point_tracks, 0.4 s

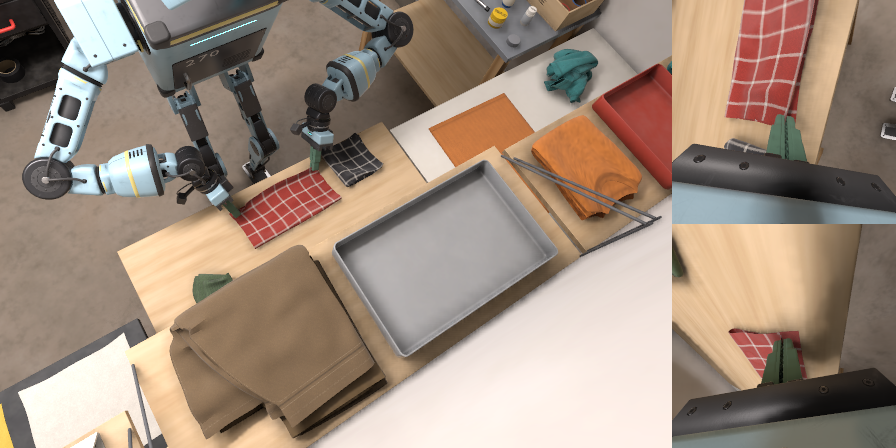R -291 -34 1276, 40 58 71, -51 -51 70, 2. L -66 -179 1353, -11 84 53, -51 -51 69, 2. Base. Camera 1988, 10 -35 -93
0: (209.4, 184.6, 1.190)
1: (235.6, 213.1, 1.268)
2: (232.9, 209.4, 1.284)
10: (316.9, 127.4, 1.289)
11: (311.7, 163.3, 1.361)
12: (315.1, 166.2, 1.346)
base: (0.000, 0.000, 0.000)

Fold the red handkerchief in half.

0: (214.1, 189.3, 1.177)
1: (238.1, 216.7, 1.263)
2: (233.6, 210.2, 1.282)
10: (319.5, 131.6, 1.275)
11: (311.9, 163.7, 1.361)
12: (317.2, 169.2, 1.342)
